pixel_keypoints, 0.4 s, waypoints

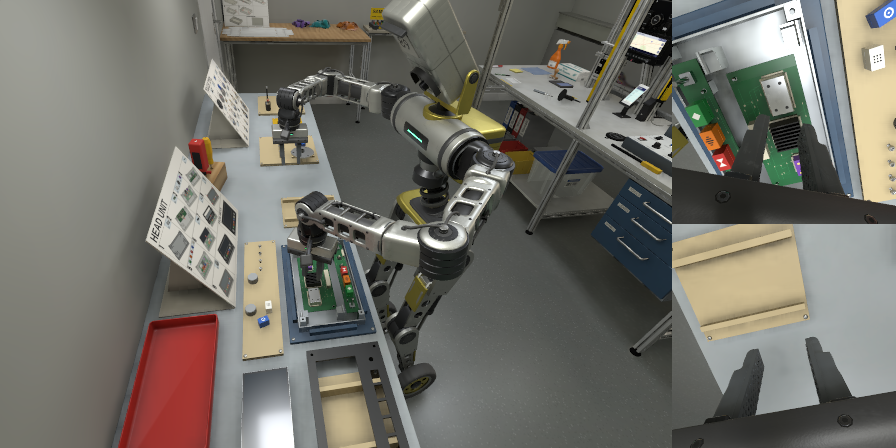R -152 -215 1197, -5 76 64, -98 8 -17, 40. L -61 125 907, -5 76 65, -95 -24 22, 28. Base. Camera 1645, 5 -76 -64

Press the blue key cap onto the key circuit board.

R453354500463403500445404500 L449539459445583471457598455
